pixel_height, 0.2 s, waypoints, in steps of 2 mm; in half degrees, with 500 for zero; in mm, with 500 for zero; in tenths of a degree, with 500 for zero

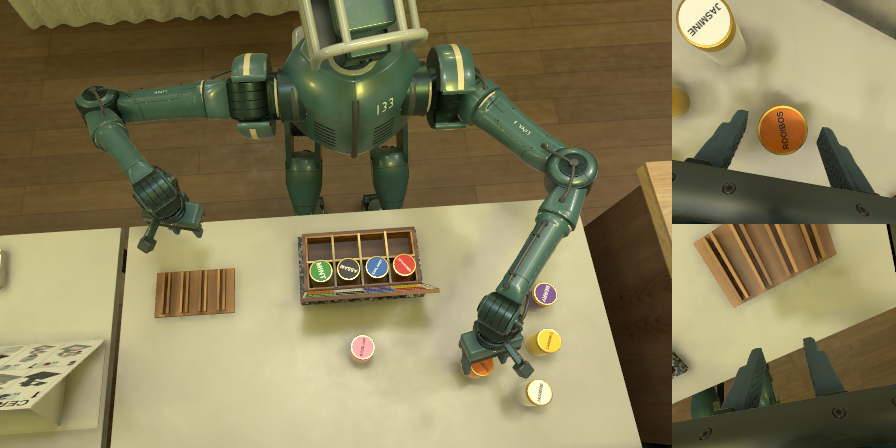R -332 1014 372, 0 100 0, -99 0 16, 40. L 309 1070 93, 10 94 -33, -96 0 -27, 71. Base. Camera 1929, 0 93 36, 100 0 0

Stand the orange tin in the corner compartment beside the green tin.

R187229457 L480363420501500500496 B500500500
